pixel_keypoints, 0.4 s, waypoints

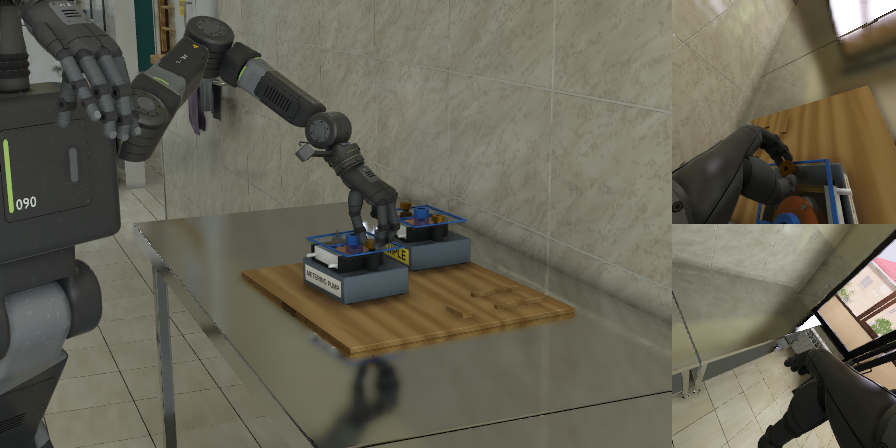R -270 -114 1197, 2 97 24, 77 14 -63, 96, tips 15 -12 123, 21 106 124, 4 106 125, -13 107 122, -28 104 102. L 65 29 1973, 1 97 24, -82 -13 56, 17, tips 16 -32 123, 24 -64 125, 6 -64 124, -9 -41 57, -22 -41 52. Camera 616, -2 -97 -23

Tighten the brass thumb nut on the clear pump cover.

R252185501229341501293353501 L534428501533520500536524501t500489497i499508498m500506498r499498499l500500500
